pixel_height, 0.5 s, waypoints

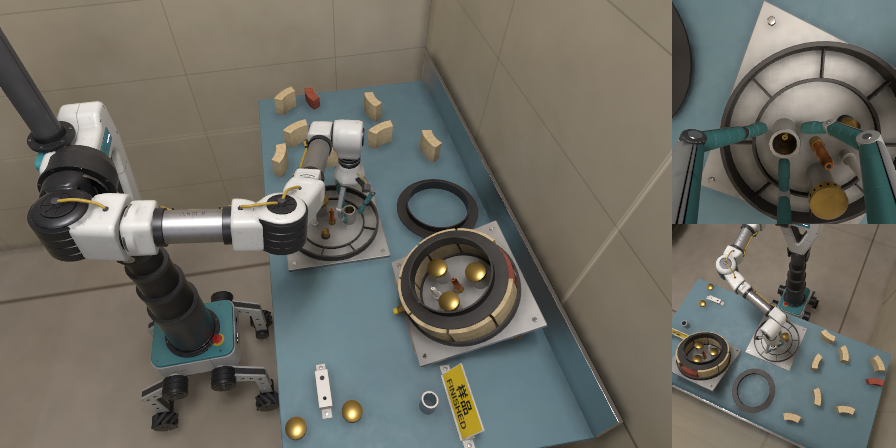R 3 1030 870, -1 100 -1, -100 -1 -4, 49, tips 0 -31 200, 27 16 200, -26 15 199. Base. Camera 1086, -3 78 62, 100 4 0

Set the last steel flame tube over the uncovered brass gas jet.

R352202125499511500501t500500500i500500500m500500500
